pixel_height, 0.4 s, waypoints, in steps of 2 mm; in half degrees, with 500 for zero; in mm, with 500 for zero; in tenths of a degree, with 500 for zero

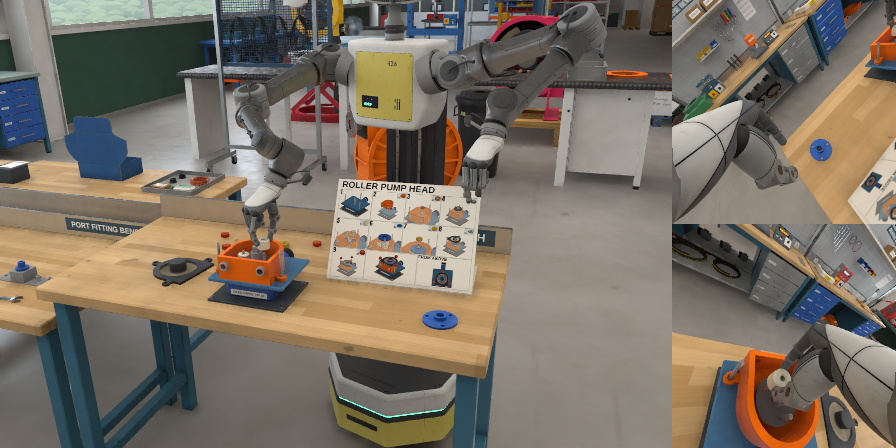R -209 613 1514, 0 100 0, -73 0 -68, 15, tips 15 29 134, 17 72 135, 7 49 68, -11 46 60. L 333 477 1447, 0 100 0, 58 0 82, 23, tips 14 -23 134, 16 -78 135, 7 -47 80, -11 -43 71. Base. Camera 1638, -1 35 93, 100 2 0

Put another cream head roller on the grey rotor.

R263239510500500500485t501511497i501489497m500500501r500499500 L472193580500500500501t500500500i500499500m500500499r500500500 B500500500
